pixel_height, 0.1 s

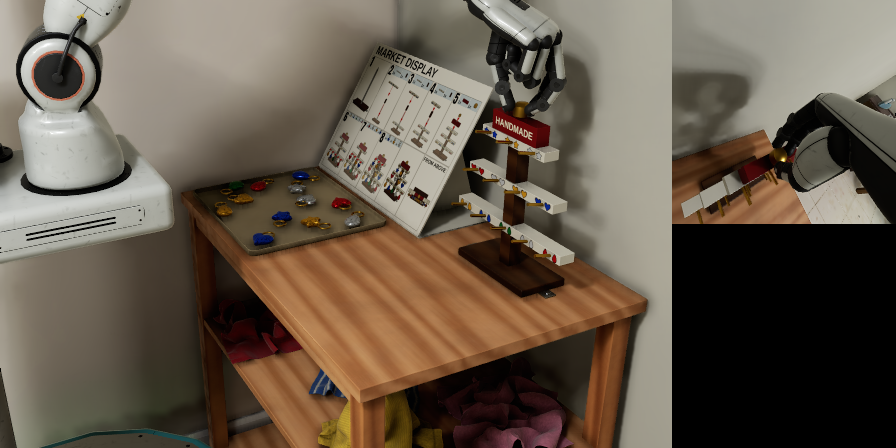R 301 414 1375, 1 100 1, 89 0 -45, 16, tips 14 48 175, 35 85 178, 8 85 177, -15 61 79, -31 59 72. Camera 726, -1 42 91, 100 1 0

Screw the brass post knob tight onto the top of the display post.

R521101312499516501485t516531488i496484494m499483492r500500500l501500500
